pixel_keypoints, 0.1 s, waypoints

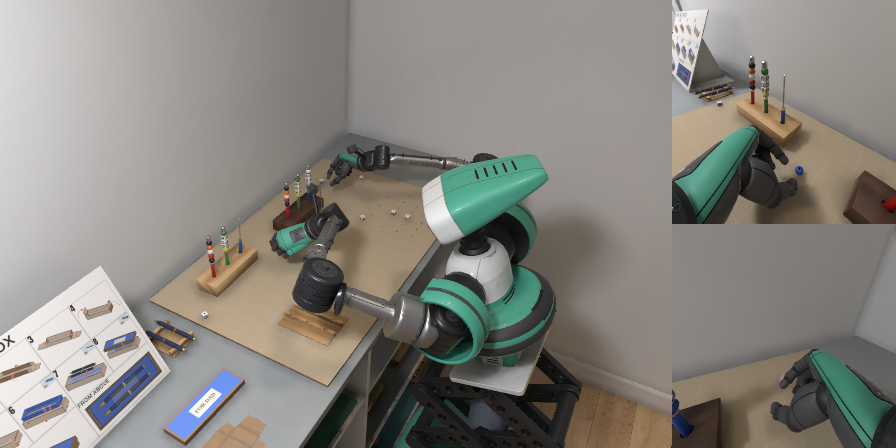R -16 -152 1974, -61 68 42, -31 -68 66, 11, tips 15 28 124, 15 65 126, 7 43 74, -9 40 66, -21 39 60. L -160 57 1696, -32 30 90, 87 -28 40, 12, tips 15 -28 124, 15 -66 126, 6 -44 74, -10 -40 66, -21 -39 60. Base. Camera 1092, 1 -81 -58

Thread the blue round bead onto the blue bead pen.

R517387520496429516494421518t500501500i500499500m500500500r500500500l500500500 L455510500451524502438531500t500500500i500500500m500500500r500500500l500500500 B500500500
